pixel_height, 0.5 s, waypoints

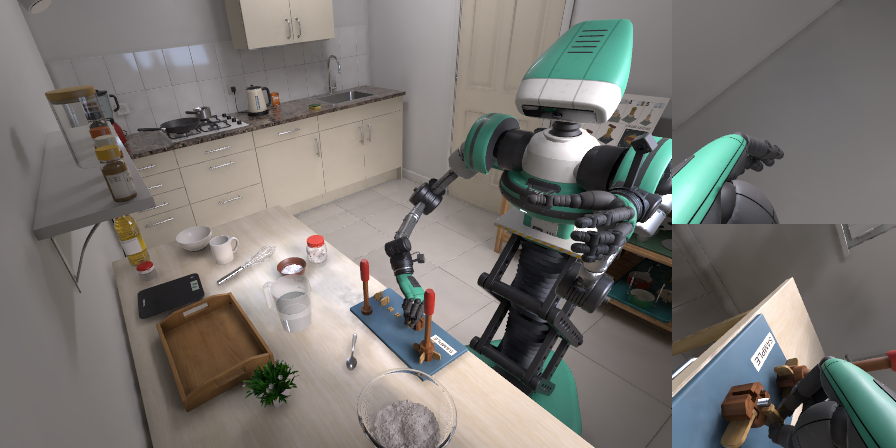R 149 804 812, -31 88 -35, 60 -10 -79, 0, tips 15 40 125, 16 55 126, 7 43 68, -10 41 60, -22 41 55. L 291 272 469, -99 -11 -3, -4 14 99, 96, tips 15 12 123, 21 -106 124, 4 -106 125, -13 -107 122, -28 -104 102. Base. Camera 855, -4 49 87, 100 8 0

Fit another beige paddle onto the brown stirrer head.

R408322043501512500500t500504499i501496499m500500500r500500500l500500500 L557211584501500501500 B500500500
